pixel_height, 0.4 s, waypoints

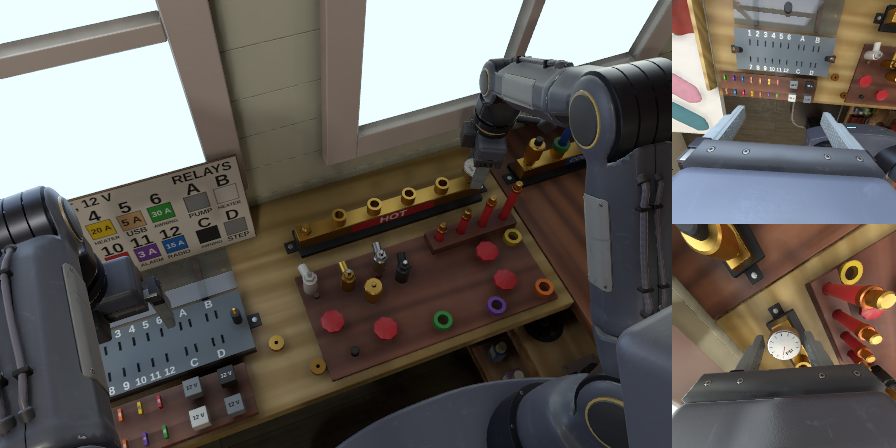R 272 814 632, 0 100 0, -7 0 -100, 57. L -252 607 225, 0 100 0, 94 0 35, 110. Base. Camera 884, 1 85 53, 100 -1 0

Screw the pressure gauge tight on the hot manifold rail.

R474168069500398500500 L115333278500500500500 B500500500
